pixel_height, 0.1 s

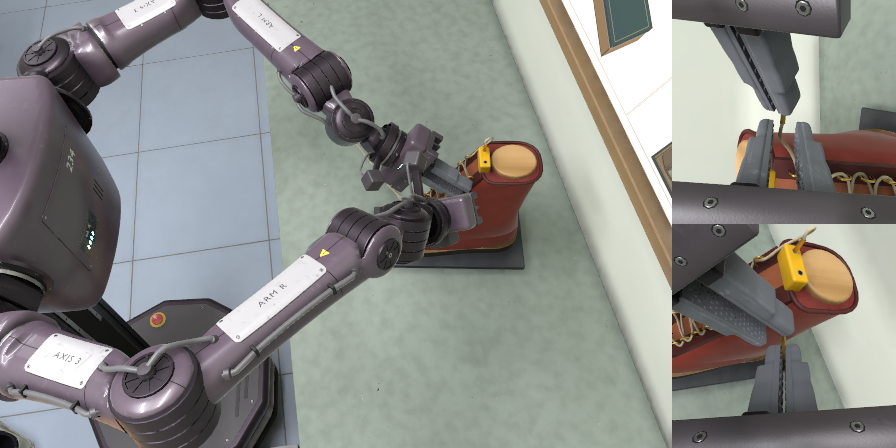R 139 821 515, 52 62 59, 83 -52 -19, 2. L 135 825 549, 83 47 -31, -48 87 3, 16. Base. Camera 1103, -7 86 51, 100 8 0

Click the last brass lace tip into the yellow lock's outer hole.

R464203282500500500498 L461188276500500500496 B500500500
